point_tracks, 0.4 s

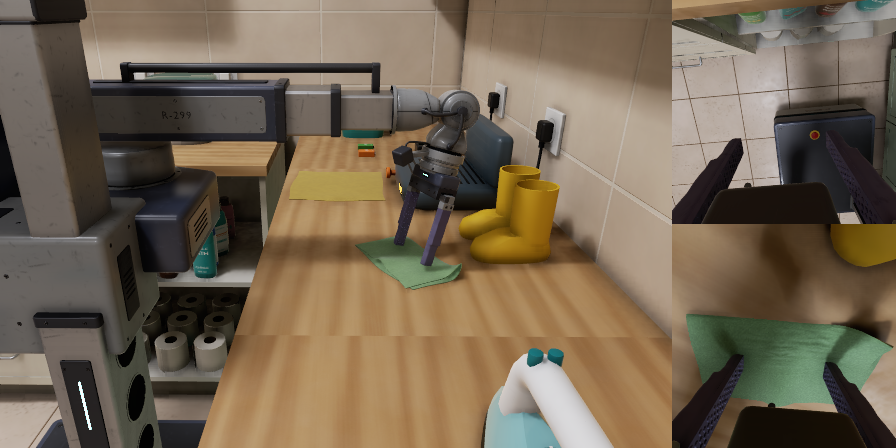R 132 41 882, -25 93 26, 41 35 -84, 77. L -673 -126 1303, 0 92 39, 100 1 -1, 80. Camera 1260, 0 -92 -39
0: (433.4, 180.0, 0.850)
1: (397.9, 236.4, 0.923)
2: (428.3, 258.3, 0.841)
10: (58.9, 125.8, 1.256)
11: (88.4, 173.1, 1.302)
12: (49.0, 173.0, 1.303)

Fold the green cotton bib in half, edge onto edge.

0: (435.9, 180.2, 0.852)
1: (401.4, 236.5, 0.926)
2: (432.2, 258.4, 0.844)
10: (58.9, 125.7, 1.256)
11: (88.4, 173.0, 1.302)
12: (49.0, 172.9, 1.303)
